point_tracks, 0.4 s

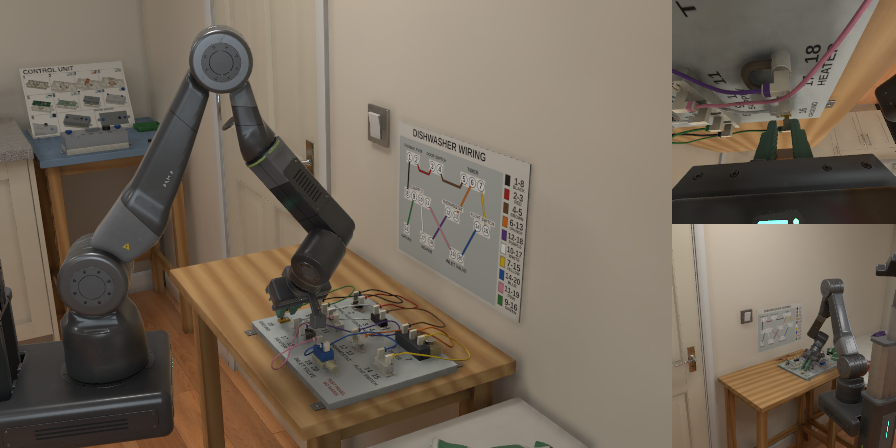R -99 170 1538, -30 49 82, -88 18 -43, 17. Base. Camera 723, -1 -94 -34
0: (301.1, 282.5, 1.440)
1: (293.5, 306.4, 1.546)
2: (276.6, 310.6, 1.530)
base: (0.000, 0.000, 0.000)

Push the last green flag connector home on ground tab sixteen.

0: (300.7, 284.2, 1.442)
1: (295.7, 307.5, 1.550)
2: (274.2, 312.9, 1.530)
